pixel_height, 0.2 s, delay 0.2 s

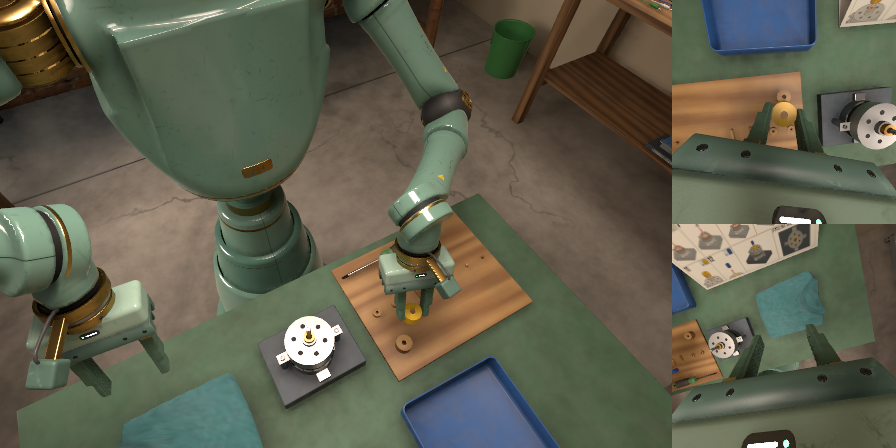R -248 525 144, 12 95 -27, -92 0 -39, 59. L 135 680 294, 6 95 -30, -98 1 -17, 32. Base. Camera 820, 0 82 57, 100 0 0

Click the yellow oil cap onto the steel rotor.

R132372295 L351306172500513500468
